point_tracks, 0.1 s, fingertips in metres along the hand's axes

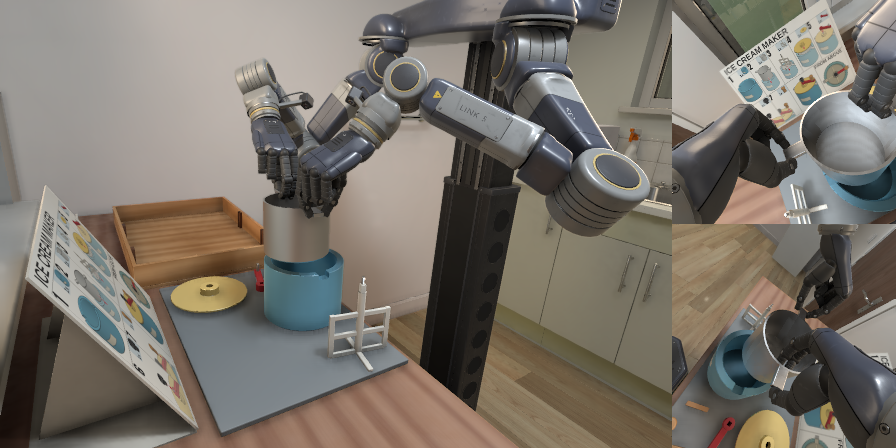R -107 -68 804, -5 95 31, 47 29 -83, 29, tips 15 25 124, 24 69 125, 6 69 125, -10 43 56, -22 41 51. L -30 -23 667, -14 88 45, 88 -9 46, 6, tips 16 -32 124, 16 -60 125, 7 -45 63, -10 -43 56, -22 -42 51. Base. Camera 445, 5 -95 -31
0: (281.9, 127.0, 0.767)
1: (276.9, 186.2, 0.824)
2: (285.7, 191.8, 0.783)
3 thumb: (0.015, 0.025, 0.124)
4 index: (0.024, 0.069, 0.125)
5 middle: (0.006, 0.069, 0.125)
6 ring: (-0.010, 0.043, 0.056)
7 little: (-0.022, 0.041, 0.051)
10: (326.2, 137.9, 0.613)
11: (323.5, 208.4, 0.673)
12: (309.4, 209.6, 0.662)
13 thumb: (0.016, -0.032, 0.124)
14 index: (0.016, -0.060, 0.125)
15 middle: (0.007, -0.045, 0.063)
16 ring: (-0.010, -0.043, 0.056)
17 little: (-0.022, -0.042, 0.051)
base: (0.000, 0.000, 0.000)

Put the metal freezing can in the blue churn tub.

0: (287.9, 132.0, 0.788)
1: (283.3, 190.1, 0.839)
2: (290.5, 194.1, 0.811)
3 thumb: (0.017, 0.045, 0.118)
4 index: (0.022, 0.059, 0.122)
5 middle: (0.005, 0.058, 0.121)
7 little: (-0.021, 0.041, 0.051)
10: (338.0, 144.1, 0.641)
11: (332.6, 211.6, 0.699)
12: (322.5, 212.8, 0.689)
13 thumb: (0.017, -0.050, 0.117)
14 index: (0.020, -0.042, 0.118)
15 middle: (0.006, -0.045, 0.062)
17 little: (-0.021, -0.041, 0.051)
